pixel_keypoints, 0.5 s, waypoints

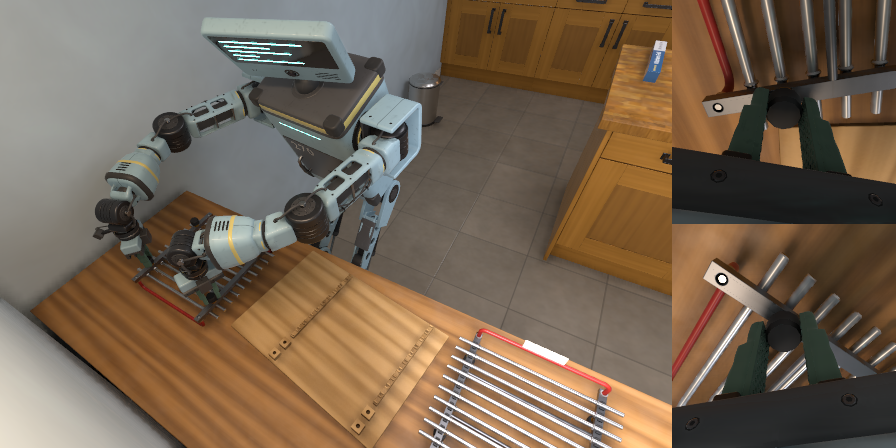R -590 111 1180, 8 70 71, -30 -66 68, 26. L -354 205 1064, 7 70 71, 82 -45 36, 26. Base. Camera 1754, -8 -70 -71

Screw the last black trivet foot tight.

R294513500309554510315549490 L361568500377608489372604512 B500500500
